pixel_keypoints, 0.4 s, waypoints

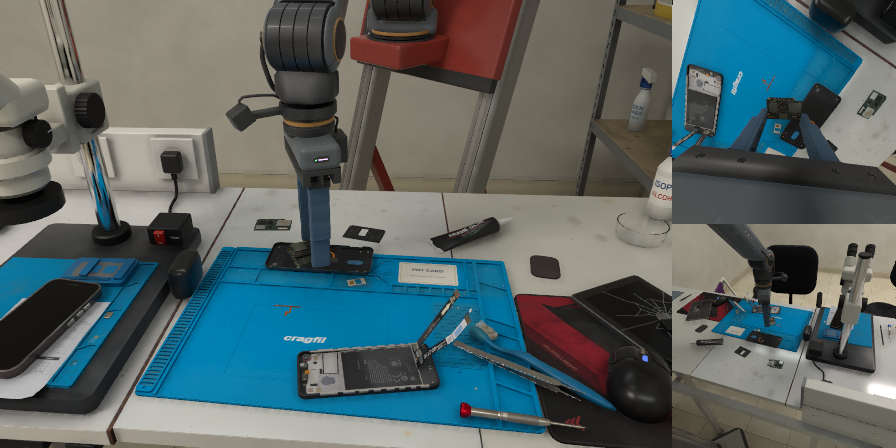R -29 28 740, 2 87 49, -24 -47 85, 60. Camera 452, -2 -88 -48

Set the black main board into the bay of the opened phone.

R480501322484665329486605343
